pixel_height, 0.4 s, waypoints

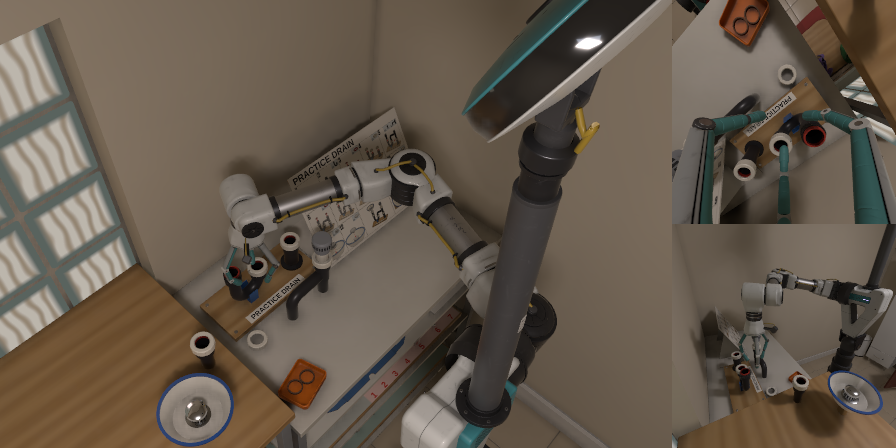R -203 1331 937, 0 100 1, -92 0 39, 64, tips 0 -38 200, 33 19 199, -33 19 199. Base. Camera 1522, 0 77 64, 100 0 0

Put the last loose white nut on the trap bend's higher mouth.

R251294175500445500501t500500500i500499500m500500500 B500500500
